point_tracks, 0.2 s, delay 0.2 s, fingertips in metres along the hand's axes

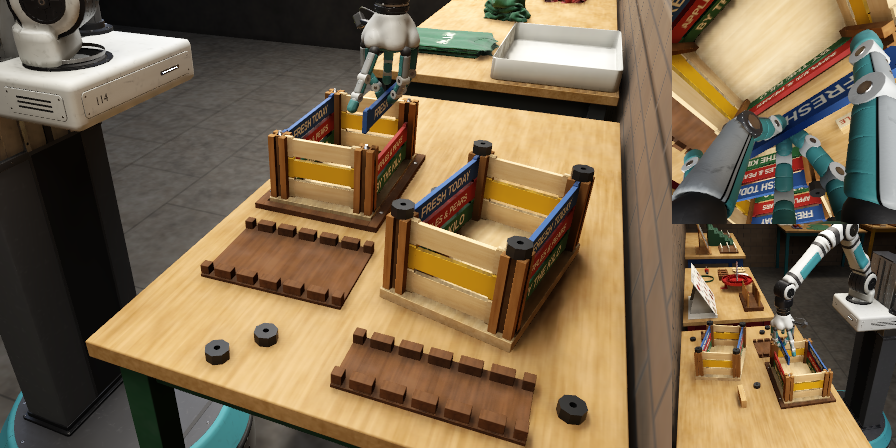R 96 -241 1098, 0 86 51, 93 19 -32, 4, tips 0 -9 146, 93 -31 144, 6 9 147, -6 9 146, -100 -33 140. Base. Camera 558, 0 -86 -51
0: (389.7, 27.7, 1.037)
1: (380.3, 93.1, 1.102)
2: (392.7, 94.7, 1.094)
3 thumb: (0.000, -0.009, 0.146)
4 index: (0.093, -0.031, 0.144)
5 middle: (0.006, 0.009, 0.147)
6 ring: (-0.006, 0.009, 0.146)
7 little: (-0.100, -0.033, 0.140)
base: (0.000, 0.000, 0.000)

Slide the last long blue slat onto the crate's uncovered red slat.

0: (393.8, 30.3, 1.055)
1: (384.0, 94.4, 1.120)
2: (397.2, 96.0, 1.112)
3 thumb: (0.000, 0.013, 0.131)
5 middle: (-0.006, -0.009, 0.132)
6 ring: (0.006, -0.008, 0.133)
